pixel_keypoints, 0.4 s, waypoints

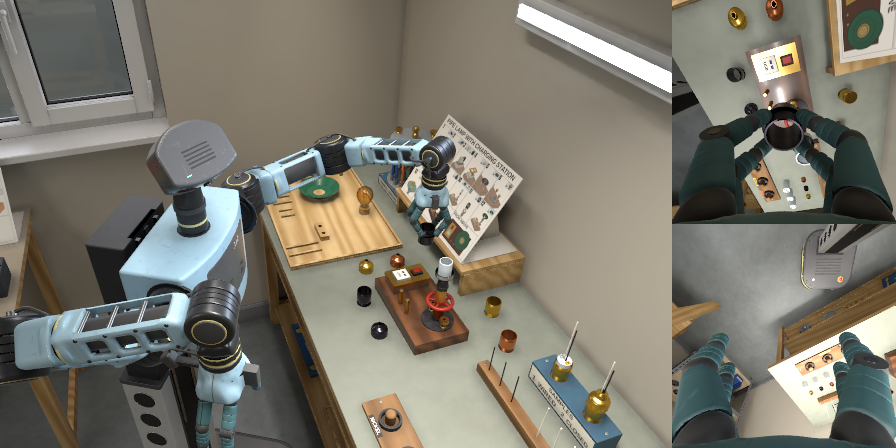R -161 293 867, 0 80 59, 20 -58 79, 112, tips 19 -66 131, 19 66 131, -19 66 131, -19 -66 131. L 237 10 1469, -1 80 60, 100 -3 6, 24, tips 19 20 130, 19 -20 131, -19 -20 131, -19 20 130. Base. Camera 1175, 0 -80 -59

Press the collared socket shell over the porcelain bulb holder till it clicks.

R386708499 L619466439618526442606526442t499486494i500523490m500522491r500478491 B500500500
